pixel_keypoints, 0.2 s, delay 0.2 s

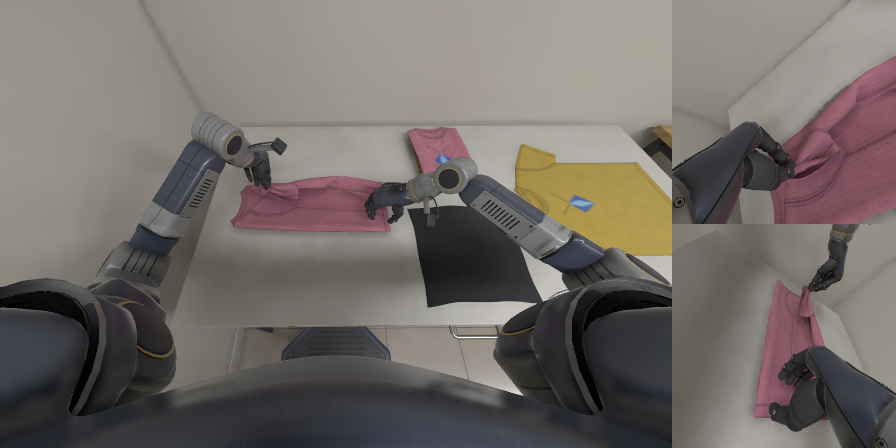R 133 -19 650, 0 50 87, -94 -30 17, 35, tips 15 22 124, 21 72 125, 4 72 125, -13 73 121, -28 75 109. L -202 -118 650, 1 64 77, 0 77 -64, 0, tips 16 -41 125, 21 -47 125, 8 -50 127, -12 -47 121, -27 -49 109. Base. Head 0 60. Camera 1407, 0 -50 -87

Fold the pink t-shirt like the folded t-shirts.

R553451500553492501537486499t500499500i500500500m500501499r500500500l500500500 L421404533430462520431455521t504464481i497518491m496513493r500500500l500500500 E500499
